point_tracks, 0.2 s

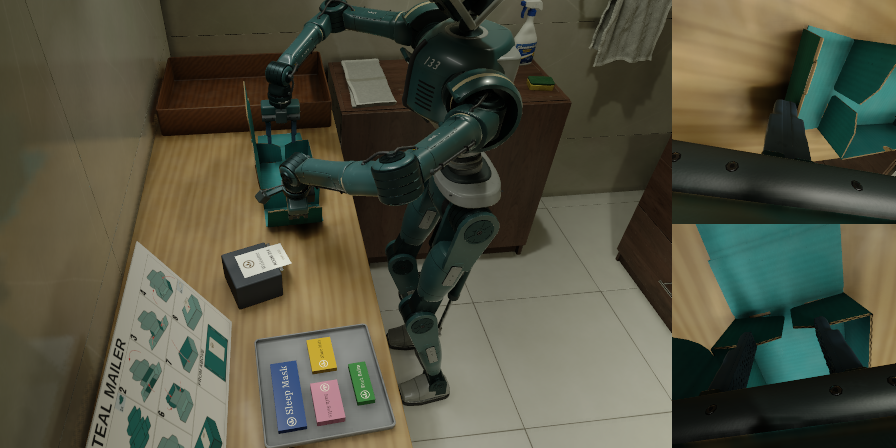R -165 -259 1668, -3 76 64, 99 -7 13, 61. L -105 -27 1418, -8 46 88, -16 -88 45, 0. Base. Camera 986, 1 -75 -66
0: (279.1, 101.7, 1.590)
1: (267.1, 138.3, 1.662)
2: (293.9, 136.9, 1.673)
10: (294.9, 188.5, 1.311)
11: (293.8, 209.2, 1.422)
12: (294.8, 216.0, 1.413)
base: (0.000, 0.000, 0.000)

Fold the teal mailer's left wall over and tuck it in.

0: (280.3, 105.2, 1.600)
1: (268.5, 141.4, 1.673)
2: (295.5, 139.8, 1.683)
10: (294.9, 196.3, 1.326)
11: (293.2, 212.0, 1.440)
12: (294.3, 219.7, 1.432)
